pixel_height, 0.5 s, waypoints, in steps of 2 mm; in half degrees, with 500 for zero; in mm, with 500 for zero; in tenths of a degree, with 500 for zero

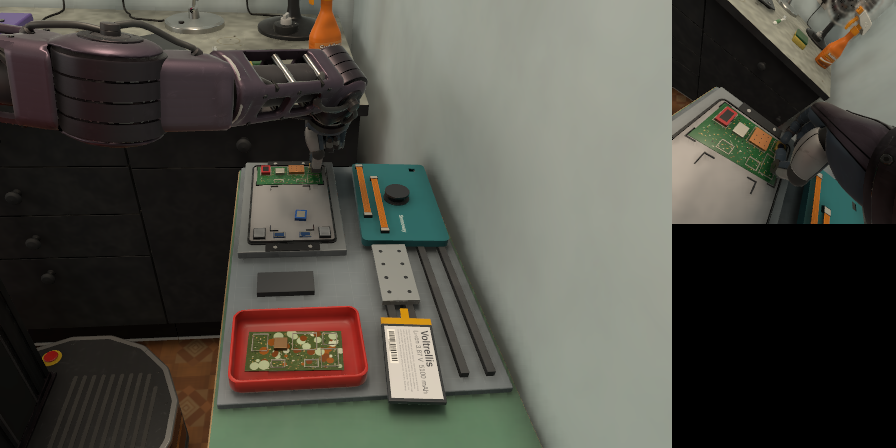R -14 407 668, -3 100 -4, -5 3 100, 3, tips 14 27 91, 15 48 92, 5 37 56, -8 35 50, -18 34 45. Base. Camera 1317, 3 61 79, 100 -5 0

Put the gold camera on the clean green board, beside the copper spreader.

R313168453500501501497t500503499i500496498m500500500r500500500l500500500 B500500500
